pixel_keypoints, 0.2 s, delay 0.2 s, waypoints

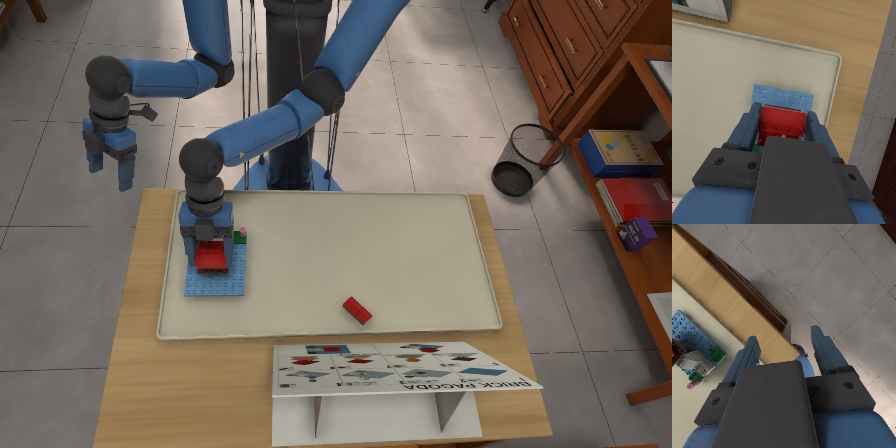R -482 -104 955, -29 74 61, -85 -49 20, 74. L -256 69 914, -9 82 57, -99 -1 -13, 63. Base. Camera 949, 12 -52 -84

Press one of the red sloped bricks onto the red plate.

R275353500292441500259411500 L370474496356546497392546496 B500500500
